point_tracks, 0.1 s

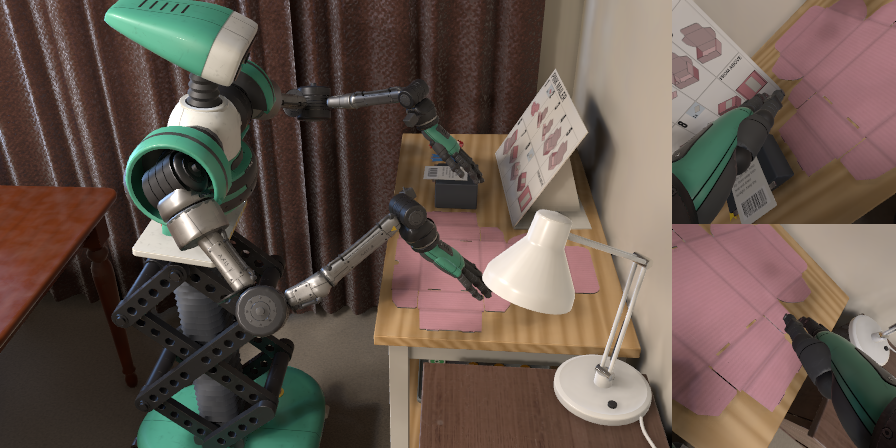R 208 134 1526, -15 81 57, 99 10 12, 30, tips 55 104 74, 27 143 96, 4 153 101, -18 145 97, -39 121 88. L 255 -117 1851, -14 84 52, -95 -26 17, 29, tips 55 -104 74, 27 -143 97, 4 -153 102, -18 -145 97, -39 -120 88. Base. Camera 1798, -5 -85 -52
0: (449.2, 241.8, 1.458)
1: (423.8, 286.6, 1.523)
2: (447.0, 288.6, 1.529)
3: (0.055, 0.104, 0.074)
4: (0.027, 0.143, 0.096)
5: (0.004, 0.153, 0.101)
6: (-0.018, 0.145, 0.097)
7: (-0.039, 0.121, 0.088)
10: (446.9, 133.4, 1.789)
11: (427.1, 174.2, 1.855)
12: (446.1, 179.1, 1.847)
13: (0.055, -0.104, 0.074)
14: (0.027, -0.143, 0.097)
15: (0.004, -0.153, 0.102)
16: (-0.018, -0.145, 0.097)
17: (-0.039, -0.120, 0.088)
base: (0.000, 0.000, 0.000)

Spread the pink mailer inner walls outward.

0: (451.1, 248.6, 1.464)
1: (425.7, 292.9, 1.530)
2: (448.9, 294.9, 1.536)
3: (0.056, 0.104, 0.074)
4: (0.027, 0.144, 0.097)
7: (-0.040, 0.123, 0.085)
10: (452.3, 153.0, 1.805)
11: (431.8, 192.4, 1.873)
12: (450.6, 197.8, 1.863)
14: (0.027, -0.144, 0.097)
15: (0.004, -0.153, 0.101)
17: (-0.039, -0.123, 0.085)
